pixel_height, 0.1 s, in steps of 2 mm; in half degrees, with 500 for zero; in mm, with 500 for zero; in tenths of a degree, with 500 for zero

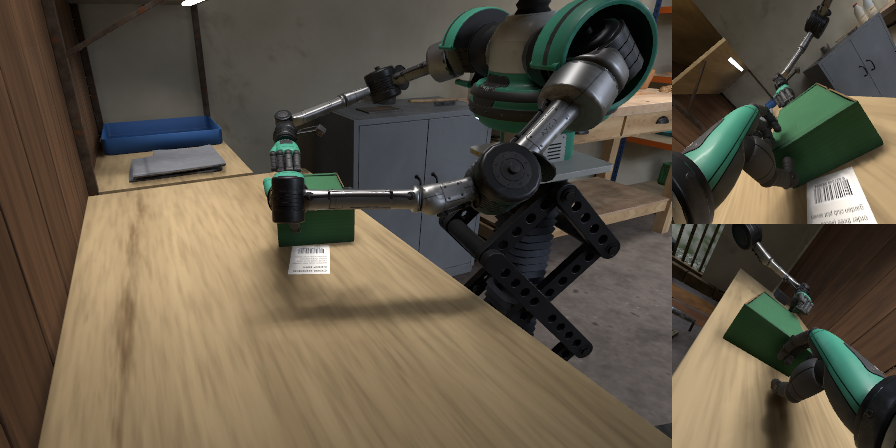R -112 364 1079, 5 88 -48, 11 -48 -87, 32, tips 15 23 124, 23 70 125, 6 69 125, -10 40 66, -21 39 60. L -85 332 822, -8 82 57, 11 58 -81, 28, tips 16 -17 106, 16 -76 108, 6 -44 75, -10 -40 66, -22 -39 60. Base. Camera 1241, 0 40 92, 100 1 0

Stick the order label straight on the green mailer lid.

R293185438500500500503t500500500m500507501r500500500l500500500 L293210454t500500500i501501500m500500500r500500500l500500500 B500500500
